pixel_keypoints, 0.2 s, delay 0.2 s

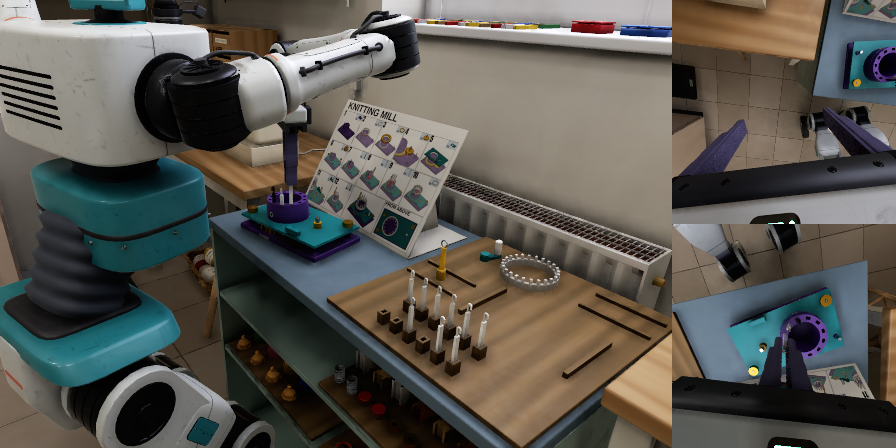R -101 -102 1119, -1 91 41, -29 -40 87, 7. L -392 -312 1236, -1 91 41, 79 26 -55, 128. Base. Camera 1236, 1 -91 -41

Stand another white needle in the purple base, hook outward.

R453355502456436505453432500 B500500500
